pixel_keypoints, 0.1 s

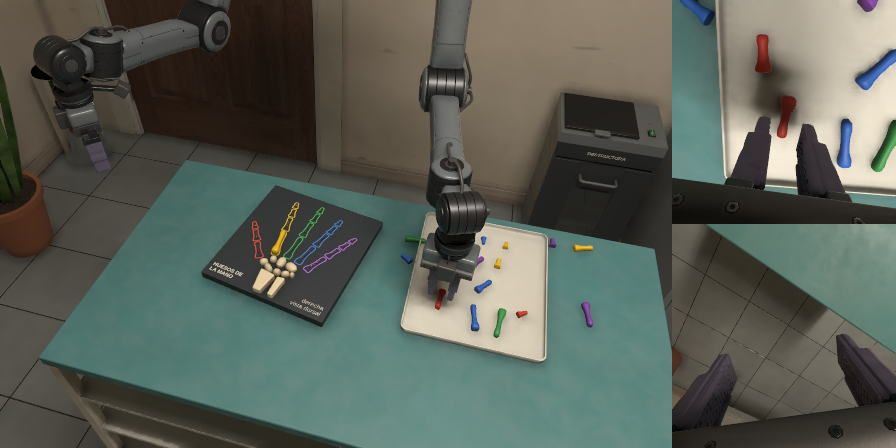R -495 -151 1131, 0 70 71, 46 63 -62, 94. L 206 126 1059, -1 70 72, 94 26 -24, 27. Base. Camera 892, 0 -70 -72

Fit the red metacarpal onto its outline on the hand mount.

R242316500 L614536502616602501593591501
